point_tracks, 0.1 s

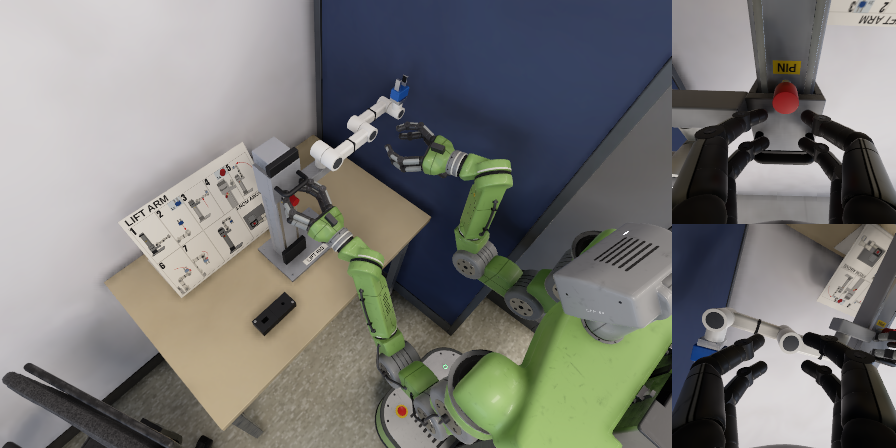R 157 -211 989, -80 -40 44, -51 85 -15, 42, tips 18 -29 146, 18 29 147, -18 28 147, -18 -29 147. L -102 -79 950, -69 -71 14, -69 59 -42, 36, tips 18 26 147, 18 -26 146, -18 -25 146, -18 26 146. Base. Camera 1860, 2 -55 -83
0: (438.9, 156.5, 0.936)
1: (401.8, 131.6, 0.993)
2: (390.2, 151.2, 0.984)
3: (0.018, -0.029, 0.146)
4: (0.018, 0.029, 0.147)
5: (-0.018, 0.028, 0.147)
6: (-0.018, -0.029, 0.147)
10: (327.1, 225.7, 0.934)
11: (285.3, 197.7, 0.939)
12: (302.0, 185.1, 0.962)
13: (0.018, 0.026, 0.147)
14: (0.018, -0.026, 0.146)
15: (-0.018, -0.025, 0.146)
16: (-0.018, 0.026, 0.146)
base: (0.000, 0.000, 0.000)

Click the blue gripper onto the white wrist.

0: (446.6, 149.2, 0.969)
1: (413.4, 122.3, 1.026)
2: (400.0, 137.0, 1.007)
5: (-0.018, 0.029, 0.147)
10: (327.4, 224.9, 0.930)
11: (285.4, 196.8, 0.934)
12: (302.2, 184.1, 0.958)
14: (0.018, -0.027, 0.146)
15: (-0.018, -0.027, 0.146)
16: (-0.018, 0.028, 0.147)
